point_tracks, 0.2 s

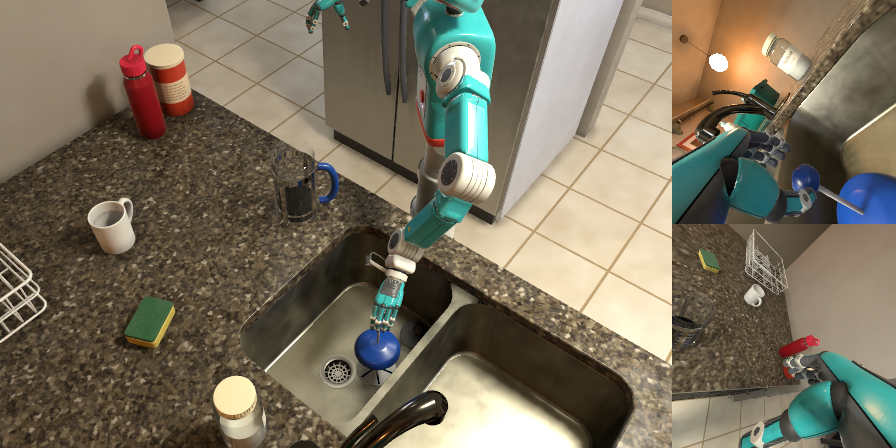R -15 -413 1308, 2 65 76, -100 8 -4, 63, tips 10 -8 81, 14 69 82, 3 70 83, -8 70 80, -19 69 68. L 86 197 1263, -15 89 43, 35 -36 87, 37, tips 10 -7 82, 14 -54 83, 3 -54 83, -9 -54 80, -18 -56 72. Camera 1993, -1 -65 -76
0: (326.4, -27.7, 1.217)
1: (347.6, 25.6, 1.310)
2: (308.2, 28.1, 1.306)
3: (0.010, -0.008, 0.081)
4: (0.014, 0.069, 0.082)
5: (0.003, 0.070, 0.083)
6: (-0.008, 0.070, 0.080)
7: (-0.019, 0.069, 0.068)
10: (388.4, 269.5, 1.212)
11: (381.2, 313.2, 1.288)
12: (373.2, 327.0, 1.239)
13: (0.010, -0.007, 0.082)
14: (0.014, -0.054, 0.083)
15: (0.003, -0.054, 0.083)
16: (-0.009, -0.054, 0.080)
17: (-0.018, -0.056, 0.072)

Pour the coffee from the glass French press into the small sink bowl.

0: (326.5, -27.7, 1.217)
1: (347.7, 25.7, 1.310)
2: (308.3, 28.1, 1.306)
10: (390.2, 259.7, 1.198)
11: (382.8, 304.5, 1.274)
12: (374.9, 318.0, 1.226)
13: (0.010, -0.008, 0.082)
